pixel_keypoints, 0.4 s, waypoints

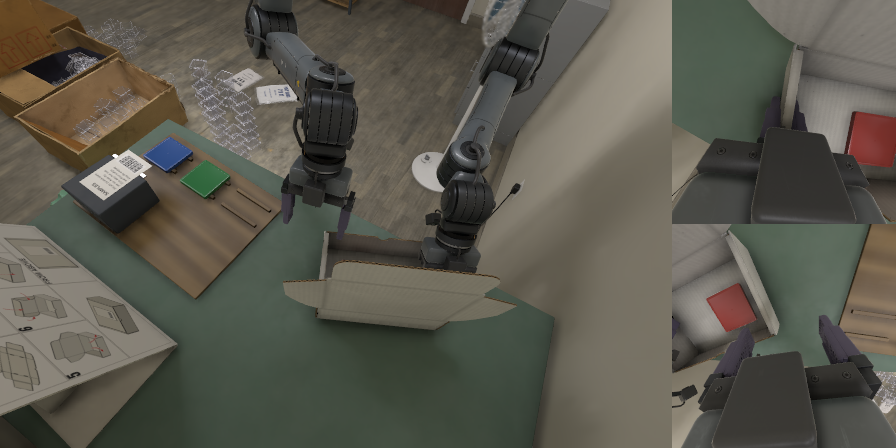R -40 -3 583, -15 71 69, -96 -28 8, 94. L 199 146 625, -11 89 45, -99 -11 -2, 13. Base. Camera 1457, 8 -52 -85

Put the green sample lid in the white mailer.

R438377546463473536410443545 L613530514591606510604607509 B500500500
